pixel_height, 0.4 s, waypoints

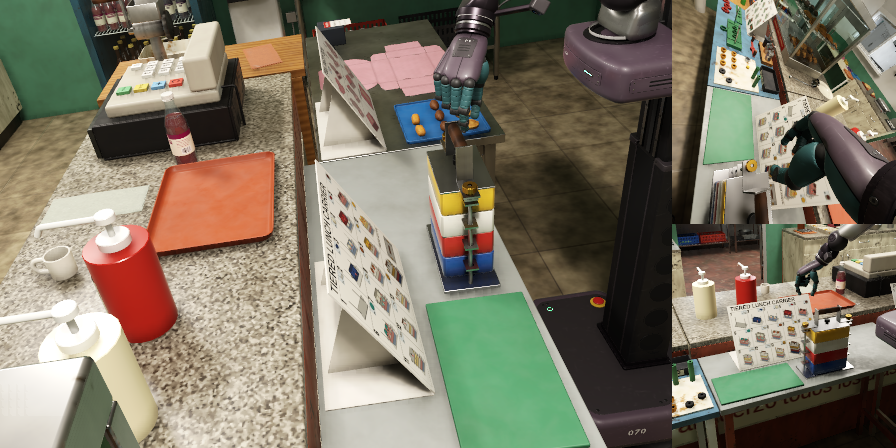R 168 488 986, 0 100 0, -50 0 -86, 21, tips 15 22 124, 15 72 126, 7 43 74, -10 40 66, -22 40 59. Base. Camera 872, -7 56 82, 99 13 0

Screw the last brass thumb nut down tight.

R469183250499467500499t500500500i500500500m500500500r500500500l500500500 B500500500
